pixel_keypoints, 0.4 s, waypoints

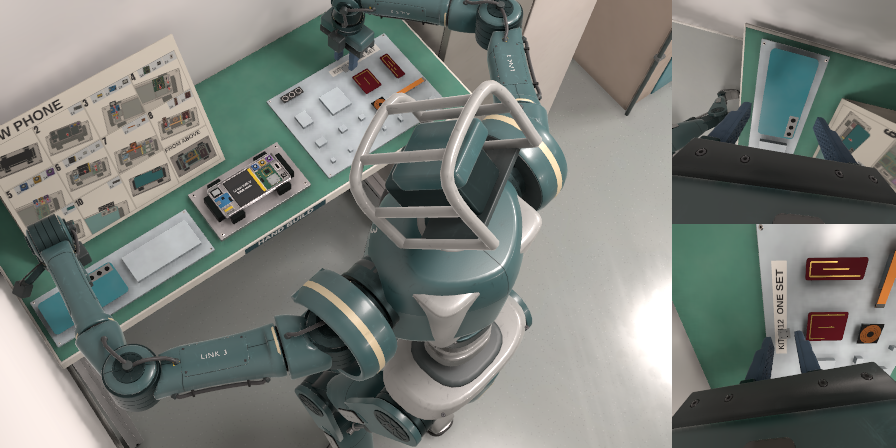R 22 -357 2063, -2 44 90, 75 60 -28, 30. L -482 113 1763, -4 44 90, -59 -73 34, 88. Base. Camera 1725, 4 -44 -90

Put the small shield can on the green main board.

R511206505500248505517268504
